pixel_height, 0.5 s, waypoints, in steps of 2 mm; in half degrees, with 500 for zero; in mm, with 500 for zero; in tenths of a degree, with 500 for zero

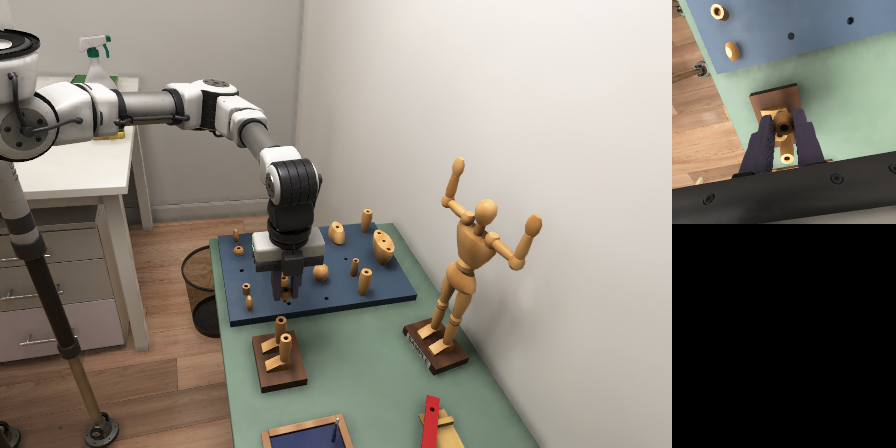R -25 569 576, 0 100 0, 96 0 29, 20. Base. Camera 1457, 7 58 81, 99 -11 0

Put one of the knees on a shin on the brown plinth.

R281303446500500500480 B500500500
